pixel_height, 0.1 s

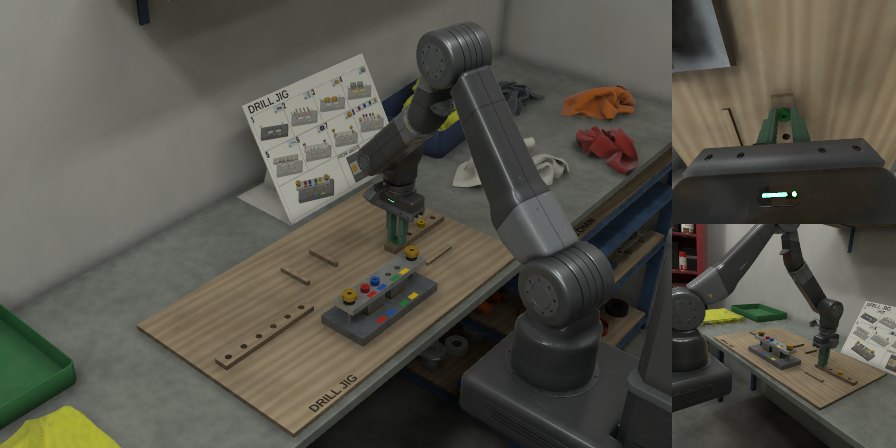R 136 1123 1653, 0 100 0, -74 0 67, 18. Base. Camera 1163, 0 55 84, 100 0 0

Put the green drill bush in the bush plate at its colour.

R396235044500500500482 B500500500
